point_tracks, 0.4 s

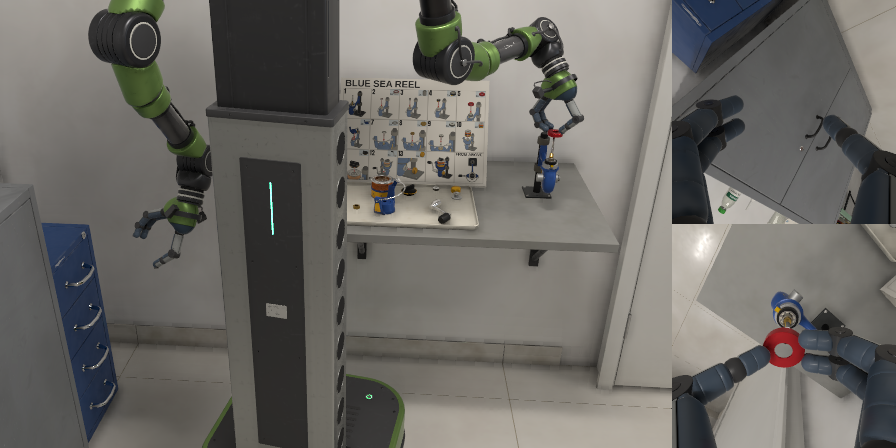R 542 -226 1755, 4 91 41, -63 -30 72, 24, tips 0 -20 129, 12 20 131, -12 22 131. L -428 54 1632, -70 66 28, 53 74 -42, 72, tips 0 45 145, 12 -44 146, -12 -44 146. Base. Camera 1567, 0 -89 -45
0: (558.3, 83.6, 1.705)
1: (561.5, 133.5, 1.739)
2: (546.5, 129.8, 1.771)
3: (0.000, -0.020, 0.129)
4: (0.012, 0.020, 0.131)
5: (-0.012, 0.022, 0.131)
10: (182.2, 211.8, 1.598)
11: (157.6, 261.7, 1.613)
12: (140.7, 231.6, 1.651)
13: (0.000, 0.045, 0.145)
14: (0.012, -0.044, 0.146)
15: (-0.012, -0.044, 0.146)
base: (0.000, 0.000, 0.000)

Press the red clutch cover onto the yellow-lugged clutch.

0: (556.4, 94.4, 1.716)
1: (557.2, 143.0, 1.756)
2: (547.4, 140.5, 1.777)
3: (0.000, -0.014, 0.126)
4: (0.012, 0.015, 0.129)
5: (-0.012, 0.016, 0.129)
10: (182.1, 211.8, 1.598)
11: (157.7, 261.8, 1.613)
12: (140.6, 231.5, 1.651)
13: (0.000, 0.046, 0.145)
14: (0.012, -0.045, 0.146)
